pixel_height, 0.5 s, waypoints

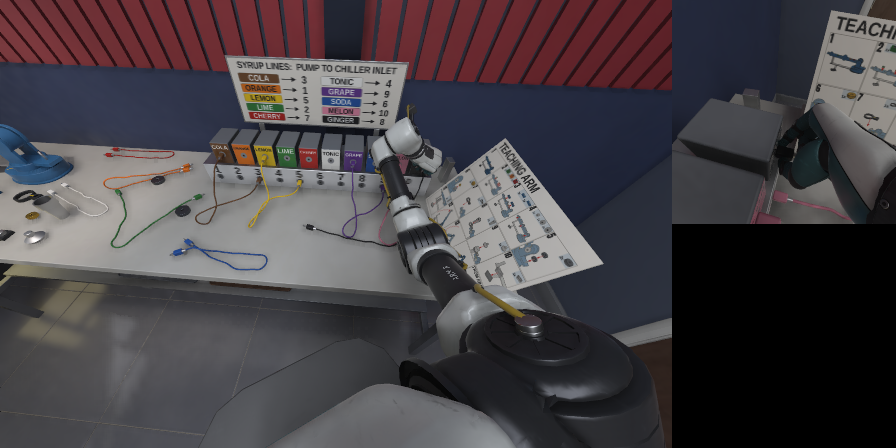R 303 463 657, 8 86 50, 99 0 -16, 3, tips 7 36 121, 15 63 126, 7 45 62, -10 43 55, -22 42 51. Base. Head -25 48. Camera 600, 1 76 64, 100 -1 0

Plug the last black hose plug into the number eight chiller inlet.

R423162160500494500512t508490503i500506499m499498512r500498506l501498507 B500500499
